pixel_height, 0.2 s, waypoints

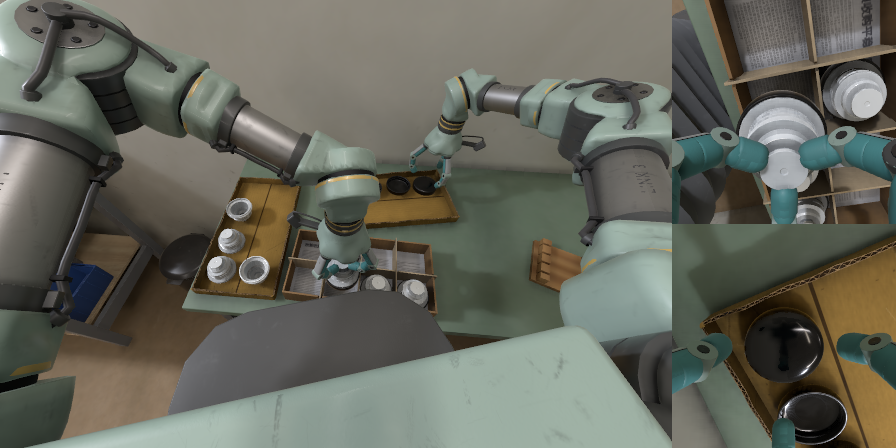R 286 521 562, 0 100 0, -73 0 -68, 80, tips 0 -48 147, 42 25 147, -42 24 146. L 12 462 227, 0 100 0, -19 0 98, 23, tips 0 19 131, 16 -10 130, -17 -10 130. Base. Camera 591, 0 82 58, 100 0 0

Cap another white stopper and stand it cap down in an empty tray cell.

R430171070500500500501i500500500m500500500 L341265125501500500485t500486491i483512487m518510487 B500500500
